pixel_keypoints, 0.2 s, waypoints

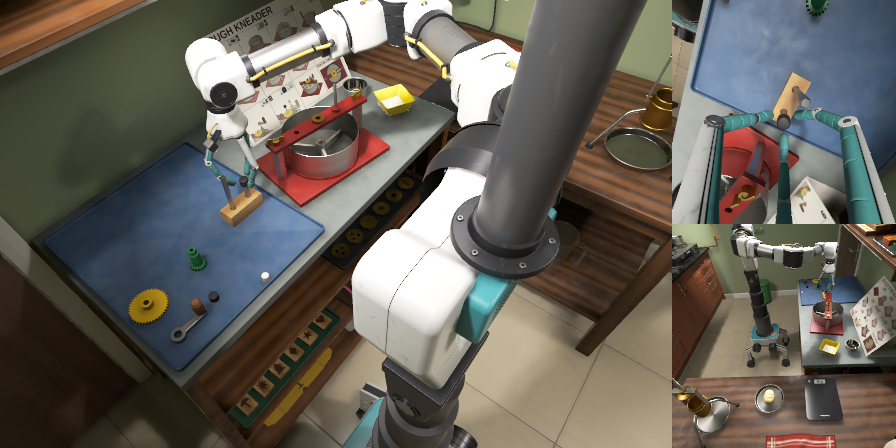R -216 -105 1052, 5 63 77, -74 -50 45, 36, tips 0 -25 200, 21 12 200, -21 12 199. Base. Camera 1677, -5 -63 -78

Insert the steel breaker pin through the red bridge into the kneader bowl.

R395373503414440505400426502t500503500i498499500m502499500 B500500500
